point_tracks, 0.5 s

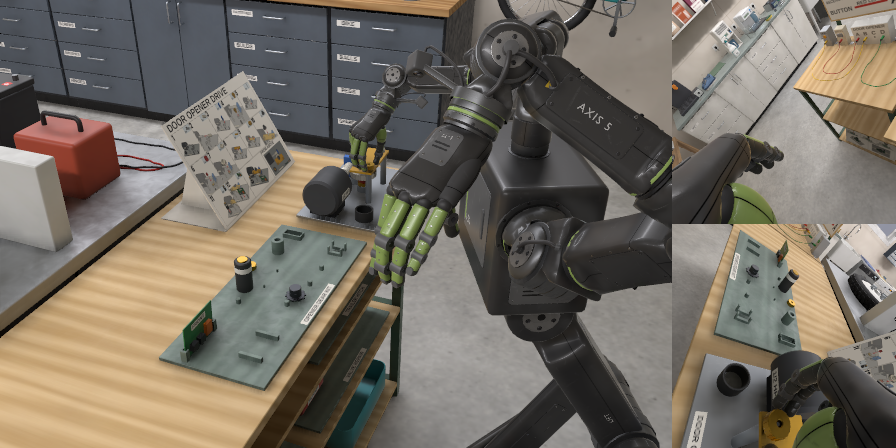R 85 -157 1857, -2 86 51, -74 33 -58, 33, tips 15 23 124, 24 71 126, 7 71 125, -10 40 66, -21 39 60. L 90 25 800, 1 86 50, 74 -35 58, 96, tips 15 12 123, 21 -106 124, 4 -106 125, -13 -107 122, -28 -104 102. Base. Camera 939, -1 -86 -51
0: (370.2, 118.1, 1.796)
1: (375.6, 159.0, 1.872)
2: (360.8, 164.8, 1.841)
3: (0.015, 0.023, 0.124)
4: (0.024, 0.071, 0.126)
5: (0.007, 0.071, 0.125)
6: (-0.010, 0.040, 0.066)
7: (-0.021, 0.039, 0.060)
10: (421.9, 146.1, 0.739)
11: (450.4, 227.3, 0.834)
12: (379.7, 265.8, 0.766)
13: (0.015, 0.012, 0.123)
14: (0.021, -0.106, 0.124)
15: (0.004, -0.106, 0.125)
16: (-0.013, -0.107, 0.122)
17: (-0.028, -0.104, 0.102)
base: (0.000, 0.000, 0.000)

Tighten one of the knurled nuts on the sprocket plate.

0: (369.9, 119.0, 1.795)
1: (368.6, 158.2, 1.880)
2: (367.7, 167.3, 1.834)
4: (0.024, 0.071, 0.125)
10: (421.0, 146.2, 0.739)
11: (449.7, 227.3, 0.834)
12: (379.0, 265.9, 0.767)
